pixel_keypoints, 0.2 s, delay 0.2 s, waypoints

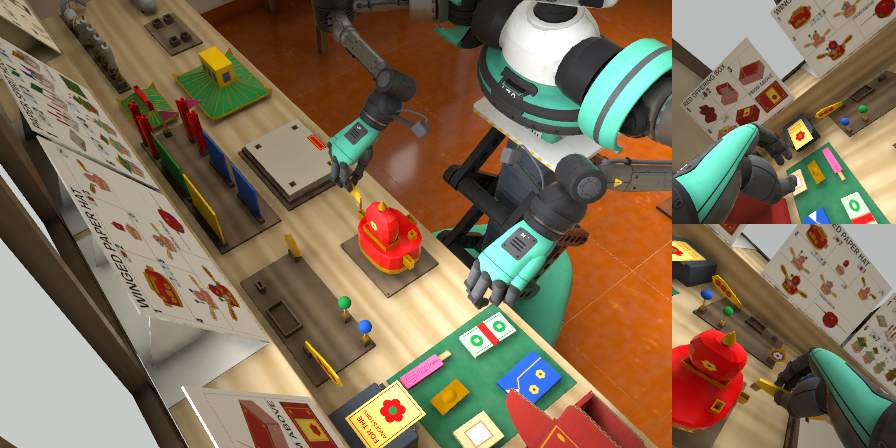R 31 -86 1220, -3 63 78, -82 43 -38, 0, tips 15 40 124, 23 55 125, 6 54 126, -10 42 56, -22 42 51. L 236 102 912, 1 65 76, 82 -45 37, 21, tips 15 -29 124, 24 -65 125, 6 -65 125, -10 -40 66, -21 -39 60. Base. Camera 1057, -5 -62 -79

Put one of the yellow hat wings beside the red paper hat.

R519379508520438508512444508t501517494i499492497m499492496r500500500l501498501 L667524500659588499642605501t500500500i500500500m500500500r500500500l500500500 B500500500
